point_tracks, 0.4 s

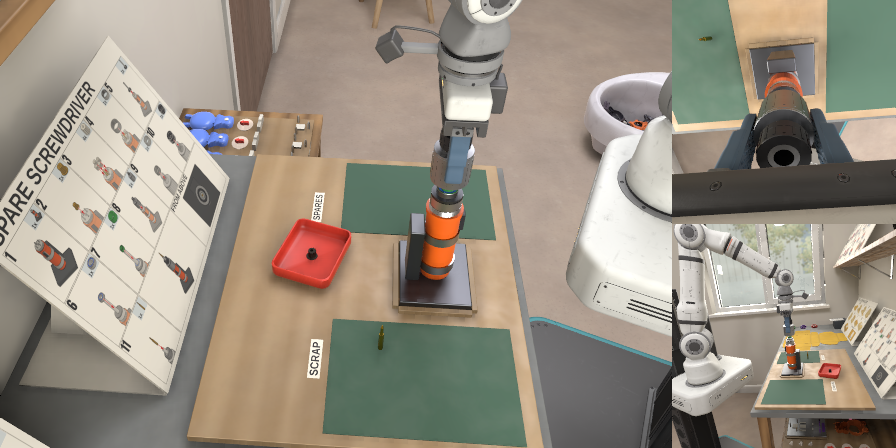R 142 -80 802, -1 72 69, 7 -69 72, 48. Camera 734, 1 -72 -70
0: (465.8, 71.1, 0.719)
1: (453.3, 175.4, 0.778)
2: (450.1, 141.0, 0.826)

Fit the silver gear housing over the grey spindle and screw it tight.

0: (463.6, 88.1, 0.733)
1: (468.3, 182.4, 0.801)
2: (432.6, 160.5, 0.832)
